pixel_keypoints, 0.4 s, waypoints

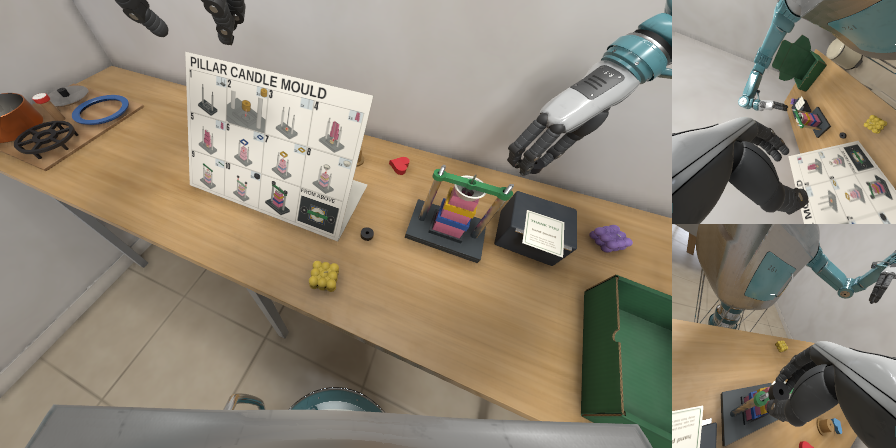R 316 -97 431, 0 58 82, -95 25 -17, 22, tips 15 30 124, 22 68 125, 4 66 125. L -141 -193 263, 4 14 99, -99 -8 6, 54, tips 15 -12 124, 21 -81 125, 4 -82 125. Base. Head 2 54. Camera 521, 0 -58 -81

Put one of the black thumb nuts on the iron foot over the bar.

R734325551690423537677429541t501512497i499492498m500495499 L225065501t500500500i500500500m500500500 B500500500
